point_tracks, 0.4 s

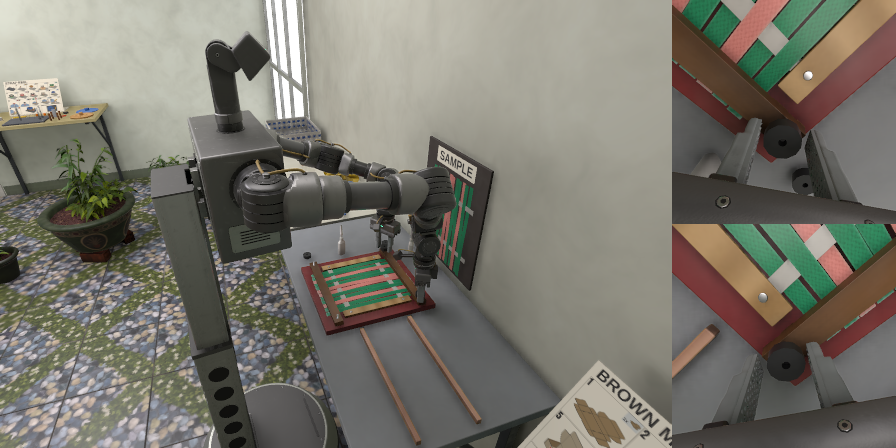R 279 230 1275, 3 86 51, 20 -50 84, 42. L 189 89 1519, 2 86 51, -75 -32 57, 42. Base. Camera 908, -3 -86 -51
0: (422.5, 263.2, 1.214)
1: (419.3, 298.9, 1.249)
2: (419.6, 286.6, 1.301)
10: (384.4, 219.3, 1.458)
11: (376.7, 242.9, 1.537)
12: (389.8, 248.5, 1.501)
base: (0.000, 0.000, 0.000)

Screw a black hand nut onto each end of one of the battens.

0: (422.6, 263.4, 1.214)
1: (419.4, 296.9, 1.257)
2: (419.6, 288.6, 1.293)
10: (384.4, 219.3, 1.458)
11: (378.8, 243.8, 1.531)
12: (387.6, 247.6, 1.507)
